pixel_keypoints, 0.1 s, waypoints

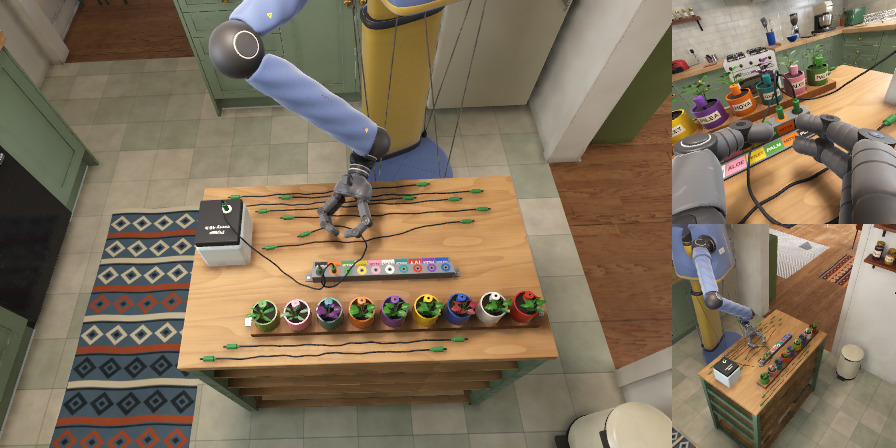R 11 31 1250, -29 94 -17, -88 -19 44, 23, tips 0 -24 159, 15 22 160, -15 22 160. Base. Camera 2071, -4 -50 -87

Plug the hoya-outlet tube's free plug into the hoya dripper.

R514449490509512499495506511t500499500i500500500m500501500 B500500500
